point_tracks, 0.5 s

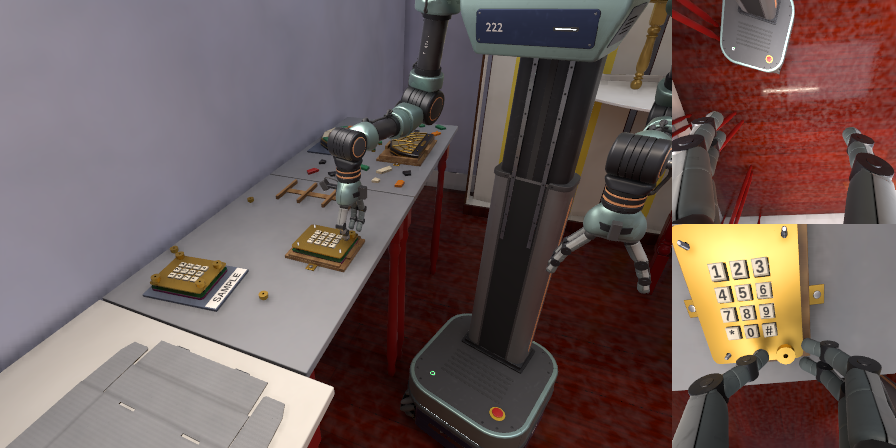R 38 16 1044, 5 85 52, 47 -48 74, 34, tips 0 -25 145, 12 27 146, -12 25 147. L 491 94 755, 6 85 53, 86 23 -46, 126, tips 0 75 145, 12 -74 147, -12 -74 147. Base. Camera 621, -6 -85 -53
0: (348.1, 187.7, 0.981)
1: (345.0, 234.2, 1.024)
2: (354.2, 224.0, 1.064)
3: (0.000, -0.025, 0.145)
4: (0.012, 0.027, 0.146)
5: (-0.012, 0.025, 0.147)
10: (614.8, 218.5, 0.692)
11: (642.1, 284.4, 0.721)
12: (552.3, 262.2, 0.789)
13: (0.000, 0.075, 0.145)
14: (0.012, -0.074, 0.147)
15: (-0.012, -0.074, 0.147)
base: (0.000, 0.000, 0.000)

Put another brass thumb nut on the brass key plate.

0: (347.9, 180.8, 0.972)
1: (344.8, 228.0, 1.015)
2: (354.1, 218.0, 1.055)
3: (0.000, -0.026, 0.145)
4: (0.012, 0.026, 0.147)
10: (614.5, 218.5, 0.692)
11: (641.8, 284.4, 0.721)
12: (552.1, 262.2, 0.789)
